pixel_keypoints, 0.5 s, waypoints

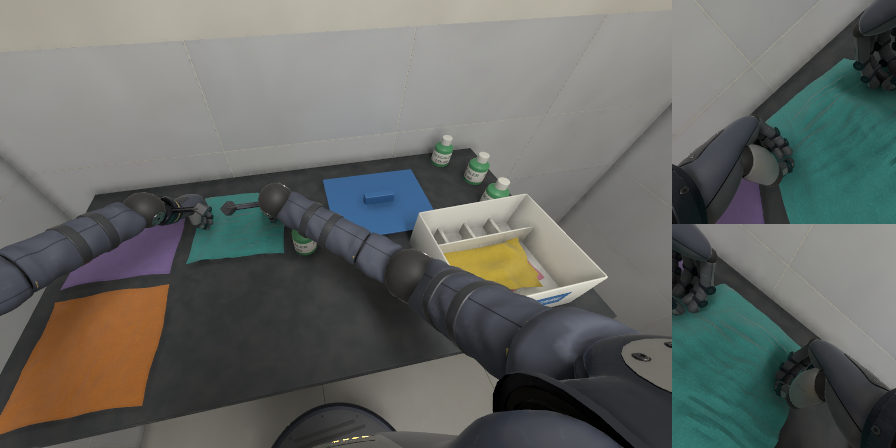R -181 -19 789, -7 58 81, -25 -80 54, 1, tips 16 40 123, 21 56 125, 4 55 125, -13 50 122, -28 53 110. L -364 0 774, 5 58 81, 1 81 -58, 4, tips 16 -38 123, 21 -55 124, 4 -59 125, -12 -56 122, -27 -58 109. Base. Head -15 50. Camera 606, 0 -64 -77

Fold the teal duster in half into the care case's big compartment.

R431448505437495501436484507t499496501i500500500m500501501r500500500l500501500 L350460500371504508372496501t500492497i500502499m500503499r500503500l500503500 B500500500
